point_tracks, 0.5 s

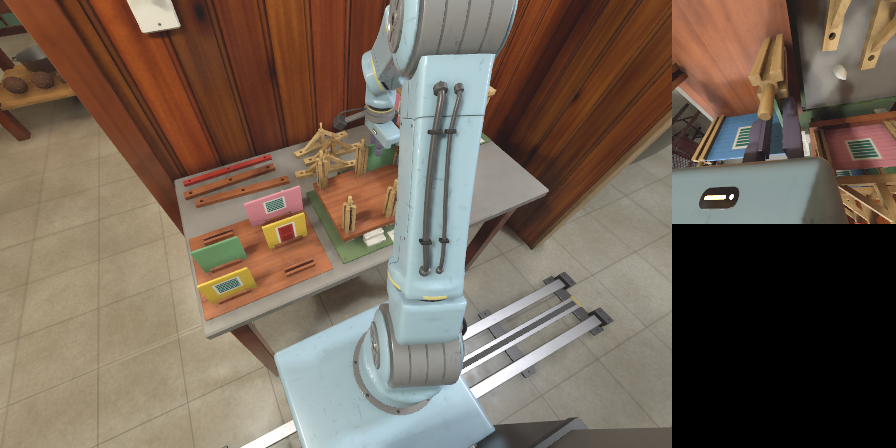R 98 -195 748, 1 58 82, -42 -74 53, 13. Base. Camera 610, 0 -58 -81
0: (379.4, 102.0, 0.650)
1: (377.1, 149.4, 0.739)
2: (370.7, 141.5, 0.757)
base: (0.000, 0.000, 0.000)

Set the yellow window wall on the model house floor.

0: (379.6, 93.4, 0.637)
1: (377.3, 142.7, 0.726)
2: (370.9, 134.8, 0.744)
